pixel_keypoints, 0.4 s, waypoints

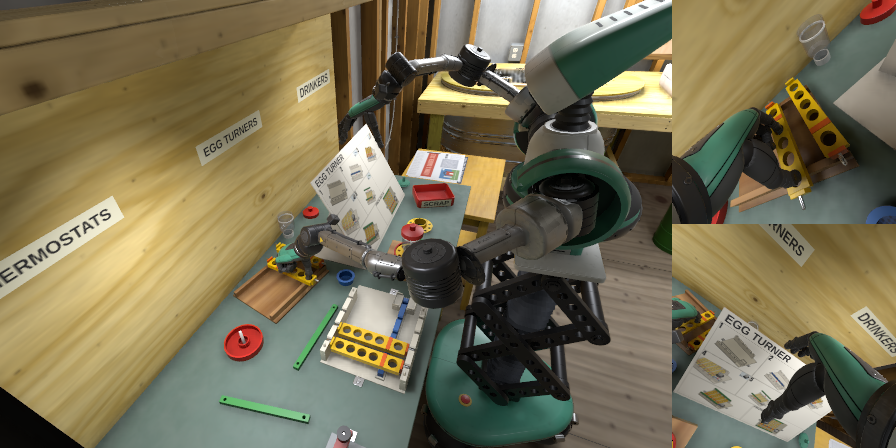R 72 -237 985, 7 80 60, -91 -19 36, 96, tips 15 -12 123, 21 106 124, 4 106 125, -13 107 122, -28 104 102. L -114 143 1016, 7 80 60, 84 28 -47, 41, tips 15 -8 125, 15 -85 126, 6 -44 74, -10 -40 66, -21 -39 59. Base. Camera 754, -7 -80 -60

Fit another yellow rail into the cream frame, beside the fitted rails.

R523313500 L455524500470577498452564502t500503500i500506500m500500499r500500500l500500500 B500500500
